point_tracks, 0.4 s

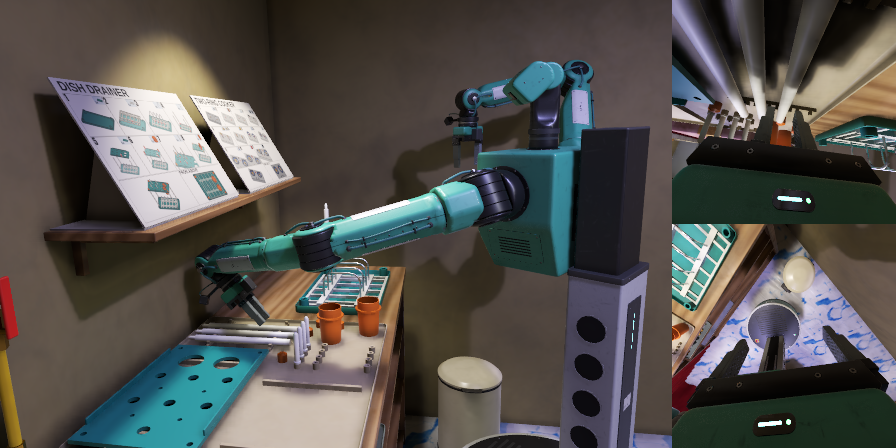R 447 -208 1620, 4 98 19, 75 -16 64, 110. L -202 258 1308, 66 75 2, 19 -20 96, 28. Base. Camera 546, -4 -98 -19
0: (467.0, 125.9, 1.596)
1: (455.3, 163.3, 1.578)
2: (477.1, 160.5, 1.661)
10: (232.5, 284.2, 1.306)
11: (264.4, 313.7, 1.331)
12: (258.5, 320.4, 1.285)
base: (0.000, 0.000, 0.000)

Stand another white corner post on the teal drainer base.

0: (467.0, 125.9, 1.596)
1: (455.2, 163.3, 1.578)
2: (477.0, 160.5, 1.661)
10: (233.4, 293.3, 1.311)
11: (265.1, 322.5, 1.337)
12: (259.3, 329.4, 1.291)
